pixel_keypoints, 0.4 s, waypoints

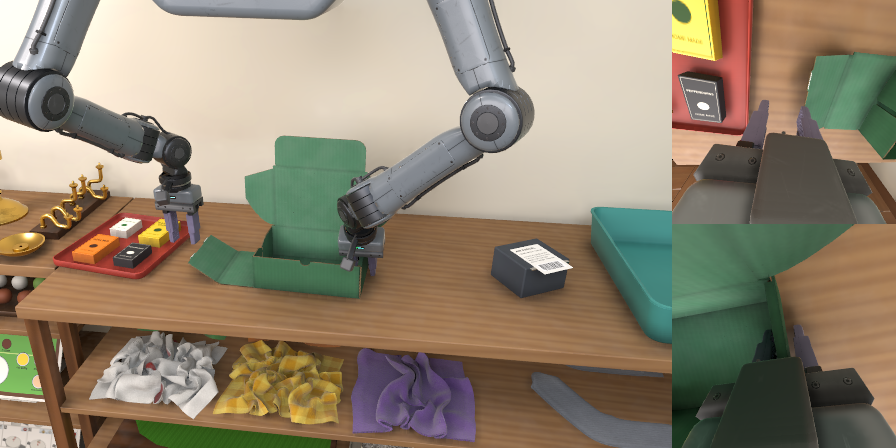R 64 99 1329, 9 63 77, 99 5 -16, 29. L -349 28 1354, 4 91 42, 97 8 -25, 42. Base. Camera 1544, 1 -90 -43

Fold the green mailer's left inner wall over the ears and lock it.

R524520502518565503538567503 L340467514360538515335536512 B500500500
